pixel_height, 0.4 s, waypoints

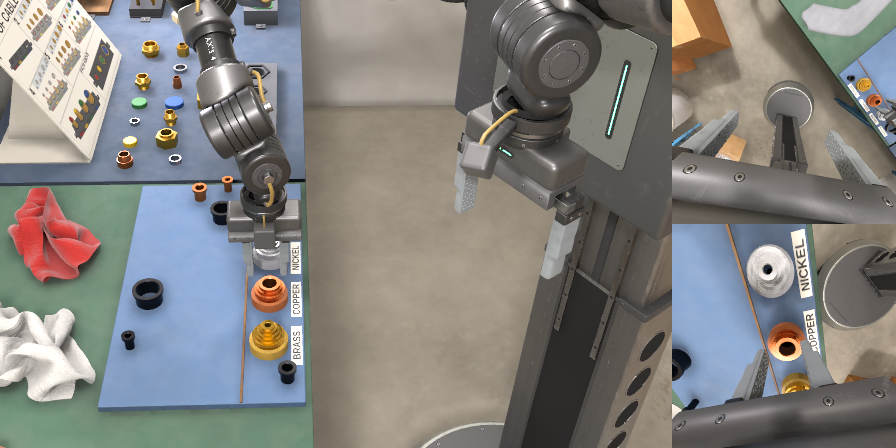R -92 941 1002, 0 100 0, 100 0 6, 42. L 181 555 648, 0 100 0, -60 0 80, 110. Camera 1020, 1 65 76, 100 -2 0

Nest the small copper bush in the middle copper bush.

R226208080500500500500 L506229465500500500500
